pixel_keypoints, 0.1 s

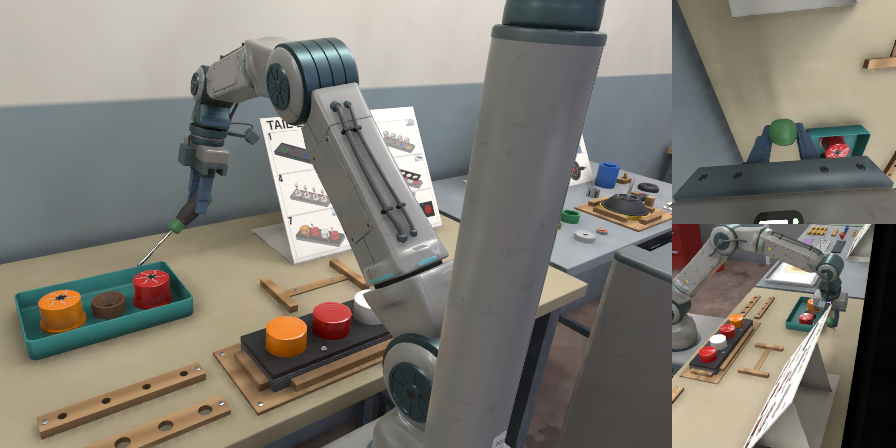R -269 -39 1000, -22 93 28, 58 36 -73, 32. Base. Camera 1351, 6 -92 -40

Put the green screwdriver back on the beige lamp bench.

R366387499363471506371482514
